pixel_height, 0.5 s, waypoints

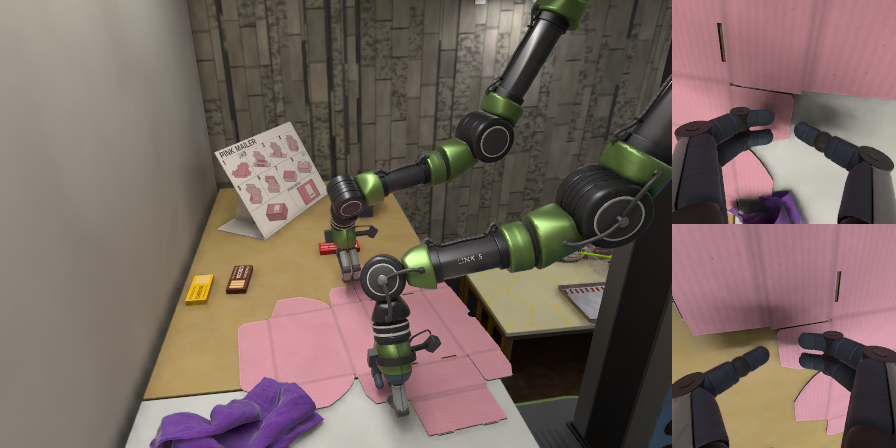R 6 617 968, 6 98 -20, 21 -21 -95, 28, tips 0 -23 129, 12 22 131, -12 22 130. L 70 631 603, -3 98 20, 22 20 -96, 19, tips 0 19 130, 12 -18 131, -12 -18 131. Base. Camera 643, -2 43 90, 100 4 0

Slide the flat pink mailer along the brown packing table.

R345279023500500500491t500503501i500497500m500497500 L387394013500500500501t500500500i500500500m500500500 B500500500
